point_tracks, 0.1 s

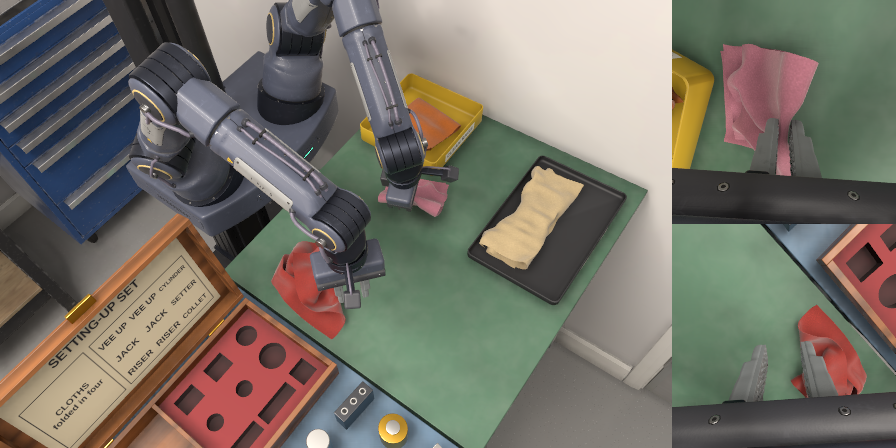R 29 117 1039, 10 55 83, -97 22 -3, 30. L 150 -55 1247, 18 32 93, -27 93 -26, 10. Camera 1091, -10 -55 -83
0: (345.5, 256.1, 0.940)
1: (365.9, 287.6, 1.040)
2: (337.4, 294.3, 1.039)
10: (403.4, 173.2, 1.136)
11: (406.1, 202.8, 1.243)
12: (409.6, 189.5, 1.251)

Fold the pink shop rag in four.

0: (345.7, 256.0, 0.940)
1: (366.1, 287.6, 1.040)
2: (337.6, 294.3, 1.039)
10: (402.6, 166.8, 1.123)
11: (406.8, 193.3, 1.233)
12: (410.1, 181.8, 1.239)
